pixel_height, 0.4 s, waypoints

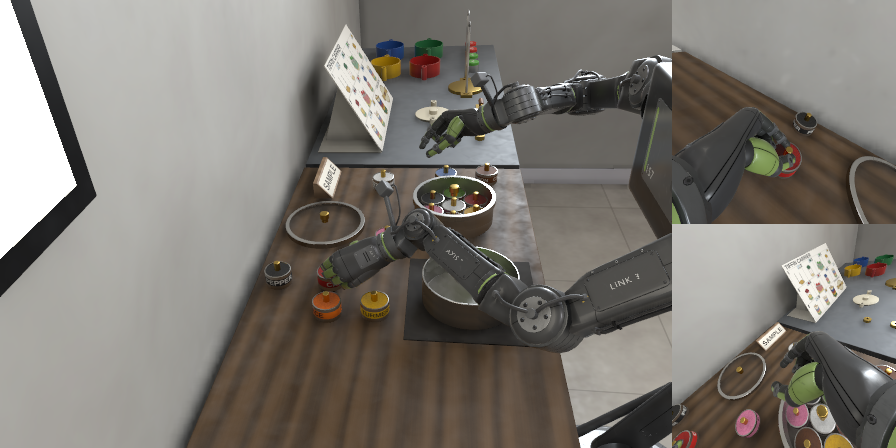R 160 588 1191, -74 65 -17, -23 0 97, 14, tips 15 27 124, 15 67 125, 6 44 75, -10 40 67, -21 39 59. L -65 729 969, -48 65 60, 79 1 62, 3, tips 15 -33 125, 16 -58 126, 6 -44 74, -10 -40 66, -22 -39 60. Base. Camera 778, -4 54 84, 100 7 0

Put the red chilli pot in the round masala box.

R427147190500500500501t500500500i500500500m500500499r500500500l500500500 L329252081500500500497t501486495i502514494m500500497r500500497l501500497 B500500500
